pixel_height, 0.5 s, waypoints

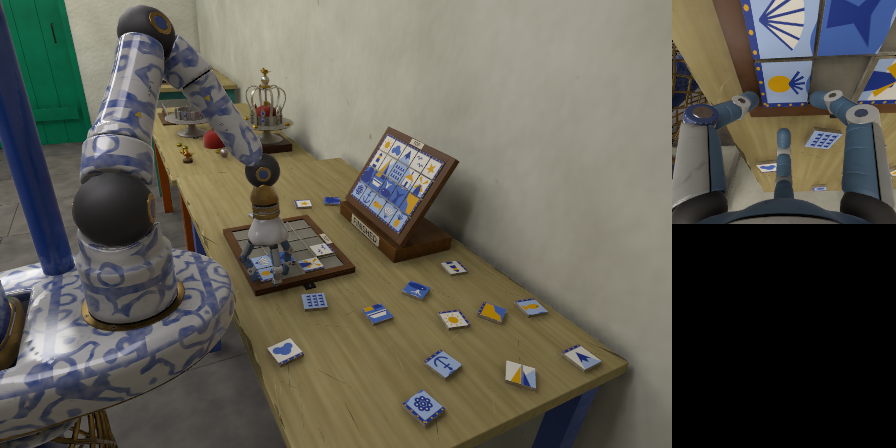R -124 589 845, 7 99 -13, 99 -9 -10, 57, tips 0 -41 147, 36 21 147, -24 14 144. Base. Camera 626, 2 47 88, 100 -4 0

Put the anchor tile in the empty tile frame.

R271275038500500500514t500495500i502502499m486508502 B500500500
